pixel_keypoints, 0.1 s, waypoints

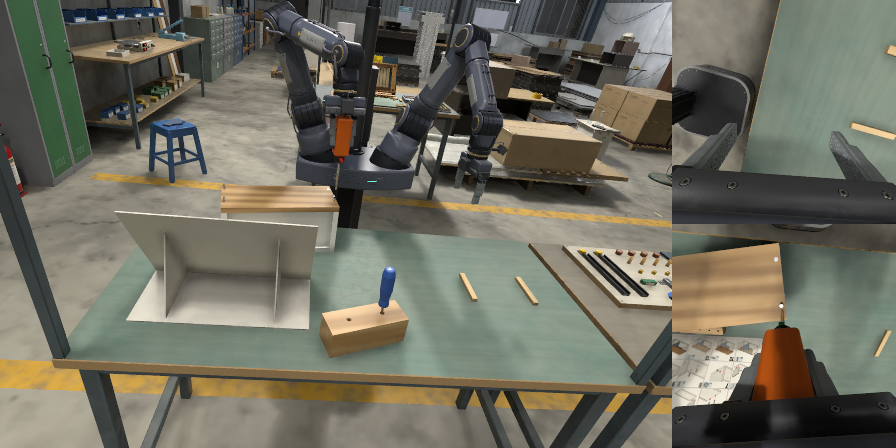R 17 -232 1085, -6 95 31, 97 -1 23, 42. L 421 -102 1247, -11 86 49, 22 50 -83, 104. Base. Camera 682, 11 -86 -49

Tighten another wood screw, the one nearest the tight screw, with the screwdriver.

R507317507495382506513383504 L639399500638464500619439500 B500500500
